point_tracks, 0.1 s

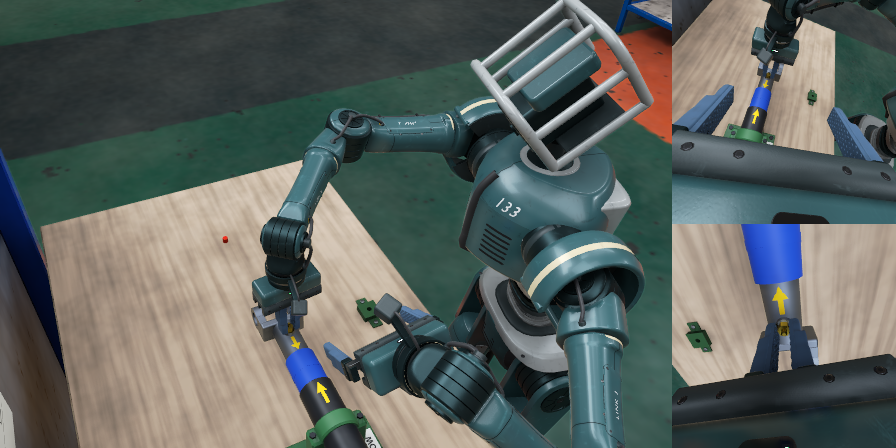R -85 181 1119, -1 76 65, -86 32 -40, 14. L 47 149 842, -39 -11 91, 87 -36 33, 110. Base. Camera 1021, 2 -75 -66
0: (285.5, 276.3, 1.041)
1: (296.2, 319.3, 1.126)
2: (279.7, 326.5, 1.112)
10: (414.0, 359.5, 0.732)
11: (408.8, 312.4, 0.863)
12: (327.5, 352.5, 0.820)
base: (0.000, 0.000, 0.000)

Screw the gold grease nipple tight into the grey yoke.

0: (285.1, 276.0, 1.042)
1: (295.7, 322.4, 1.120)
2: (280.1, 322.9, 1.119)
